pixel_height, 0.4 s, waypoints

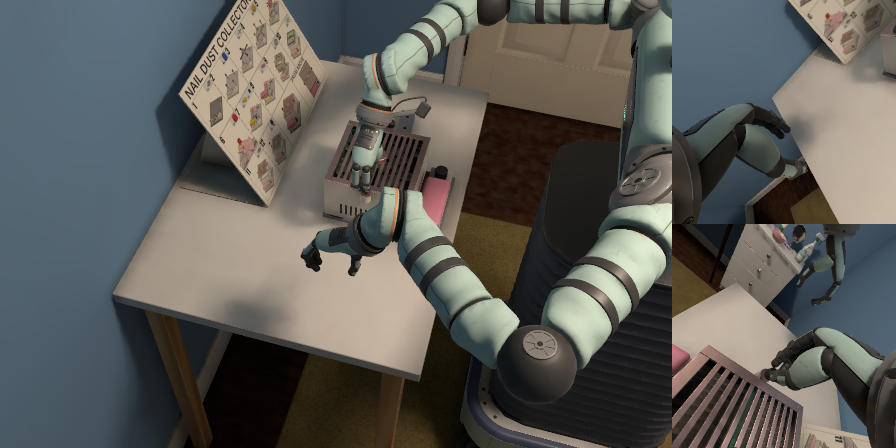R 61 1026 910, 0 100 -1, -42 -1 -91, 3, tips 13 31 105, 20 47 106, 5 47 105. L 5 997 703, 1 100 0, 97 -1 -26, 45, tips 13 -11 105, 20 -68 106, 6 -68 105. Base. Camera 1166, 1 78 62, 100 -1 0

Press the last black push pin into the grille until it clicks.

R365185133501500500501t499500500i500500500m501501501 L333266169500500500501t500501500m500500500 B500500500
